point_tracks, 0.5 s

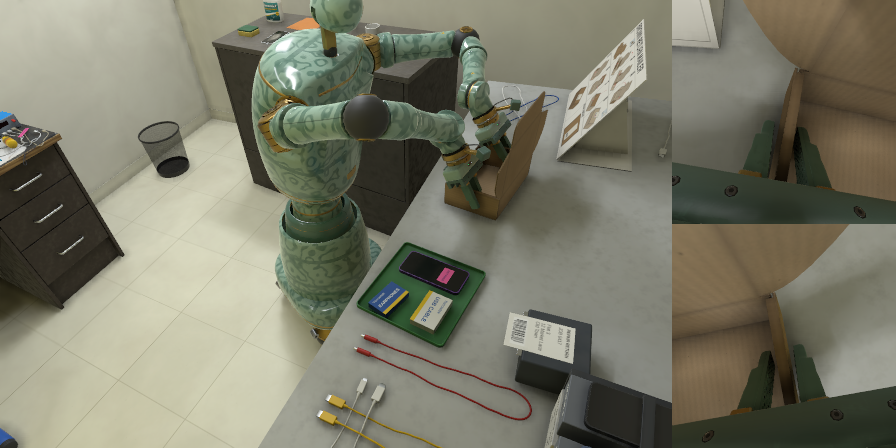R 365 -60 1175, 47 83 31, -59 56 -58, 22. L 495 -188 1296, 56 79 23, -60 58 -55, 22. Base. Camera 814, -11 -74 -66
0: (458.3, 159.7, 1.138)
1: (479.4, 195.7, 1.188)
2: (472.7, 204.4, 1.163)
10: (488.1, 121.5, 1.268)
11: (505.4, 160.9, 1.285)
12: (511.1, 153.4, 1.308)
base: (0.000, 0.000, 0.000)

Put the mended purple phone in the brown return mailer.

0: (447.7, 143.5, 1.075)
1: (473.9, 178.3, 1.136)
2: (459.6, 195.4, 1.088)
10: (500.9, 86.0, 1.244)
11: (509.7, 128.8, 1.280)
12: (515.4, 121.9, 1.303)
base: (0.000, 0.000, -0.001)
